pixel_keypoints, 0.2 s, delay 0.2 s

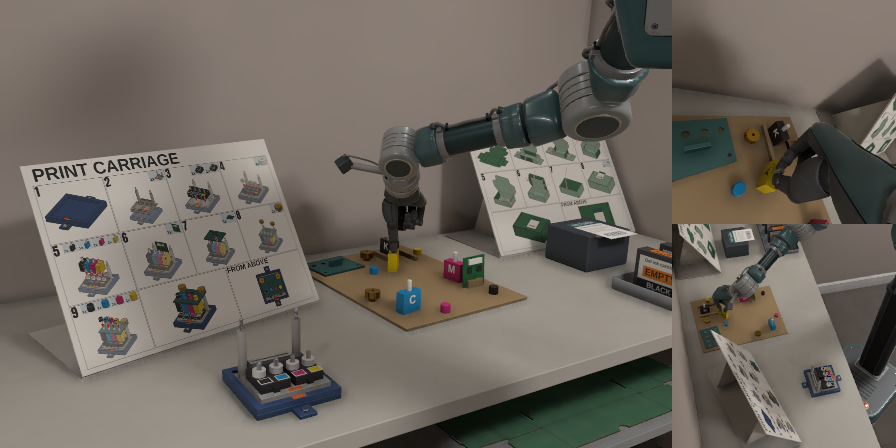R 113 38 1344, -1 96 27, 18 -26 95, 0, tips 15 37 124, 16 55 126, 6 44 67, -10 38 59, -21 39 53. Base. Camera 445, 1 -97 -26

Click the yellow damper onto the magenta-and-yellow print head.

R559427496556521496557517496t502511497i502489496m500500500r500500501l500500500 B500500500
